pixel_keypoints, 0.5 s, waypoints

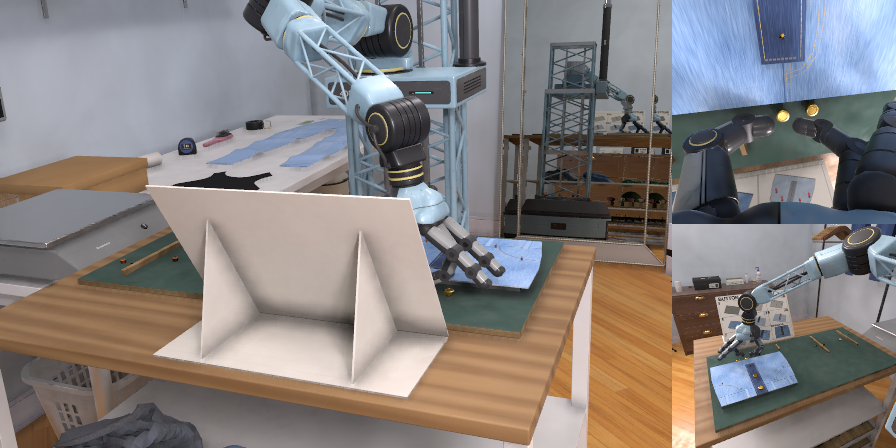R 152 101 1305, 18 96 21, 83 -3 -55, 20, tips 0 -23 158, 30 125 157, 0 21 160, -30 124 157. Base. Camera 520, -7 -95 -29

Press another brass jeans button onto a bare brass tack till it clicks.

R576502504575600505599601503t500500500i500500500m500499500r500500500 B500500500
